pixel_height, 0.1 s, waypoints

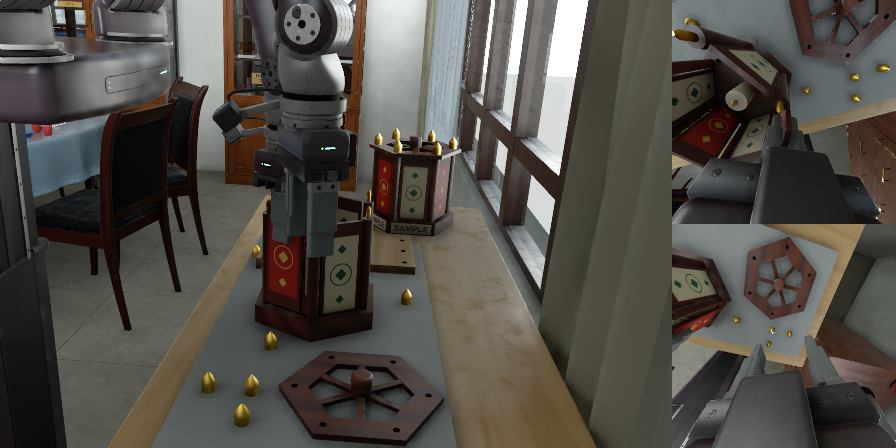R -19 237 649, 1 100 0, 37 0 -93, 58. L -58 303 838, -1 100 0, -55 0 -83, 9. Base. Camera 471, 1 32 95, 100 -4 0

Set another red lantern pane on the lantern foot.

R308234234 L285232165500500500491 B501500501
